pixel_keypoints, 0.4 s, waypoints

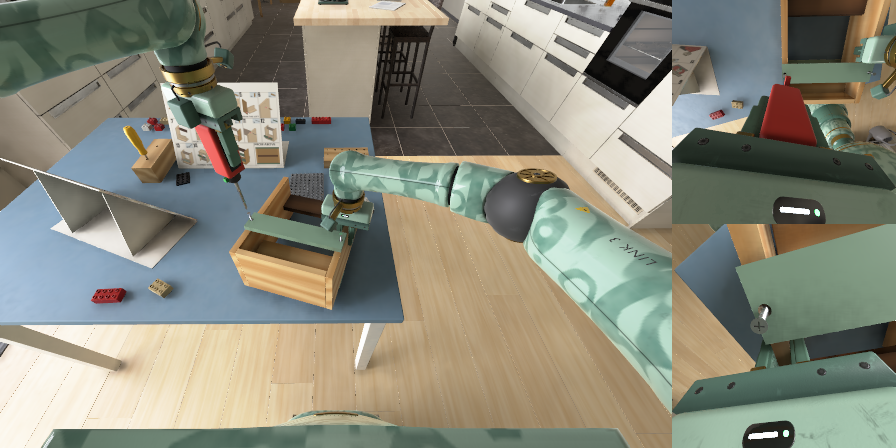R 25 38 650, -1 69 73, -96 -21 18, 15. L -209 -129 471, 1 64 77, 86 38 -33, 42. Base. Head 0 50. Camera 635, 0 -64 -77

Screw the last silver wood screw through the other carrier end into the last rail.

R511469499512522501505519497 L368300539402406528382393521 B500500500
